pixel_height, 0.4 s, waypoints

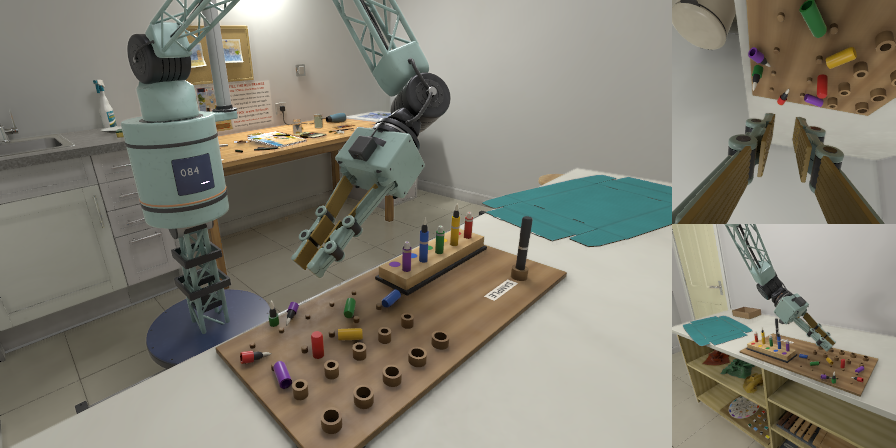R -50 297 574, -58 61 -53, 68 2 -73, 27. Base. Camera 440, -2 39 92, 100 5 0

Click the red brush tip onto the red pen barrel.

R250326073497536500500 B500500500
